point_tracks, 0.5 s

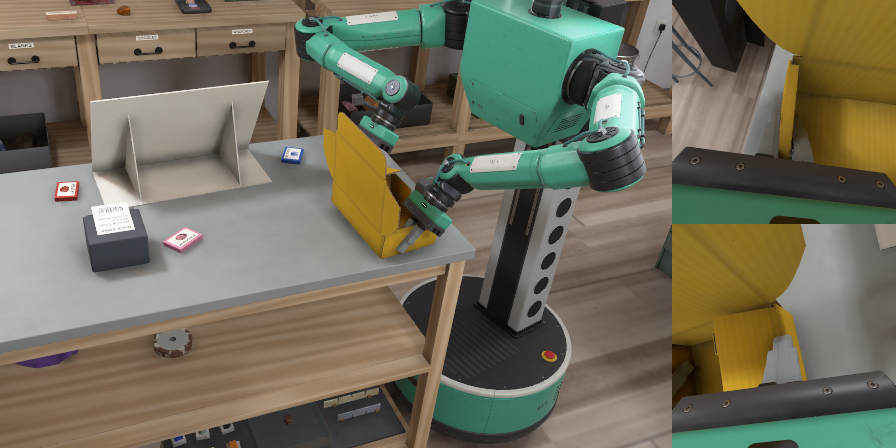R 48 -135 1748, -52 84 16, -45 -43 78, 0. L 145 47 1634, -62 76 19, -47 -56 69, 10. Base. Camera 1823, 7 -83 -56
0: (381.0, 124.6, 1.728)
1: (356.7, 168.7, 1.740)
2: (352.9, 165.7, 1.756)
10: (433.0, 203.4, 1.611)
11: (395.3, 240.1, 1.644)
12: (402.3, 247.7, 1.624)
base: (0.000, 0.000, 0.000)

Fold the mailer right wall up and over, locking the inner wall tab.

0: (377.4, 119.3, 1.736)
1: (356.8, 165.0, 1.741)
2: (352.7, 162.7, 1.758)
10: (430.3, 202.5, 1.623)
11: (394.0, 240.7, 1.649)
12: (398.6, 245.4, 1.634)
